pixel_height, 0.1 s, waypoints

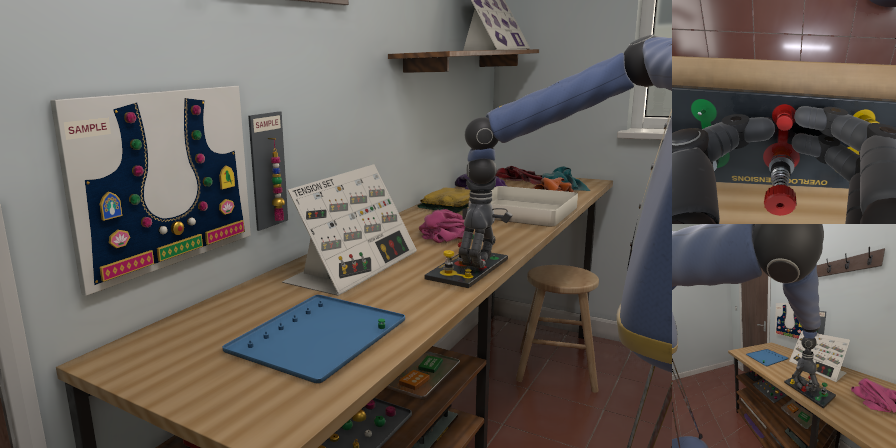R 377 556 1570, 0 100 0, -59 0 -80, 18, tips 0 -21 159, 15 20 160, -15 20 160. Camera 581, -1 26 96, 100 4 0

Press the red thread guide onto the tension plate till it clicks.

R478263022500500501498t500502500i500497500m500498500
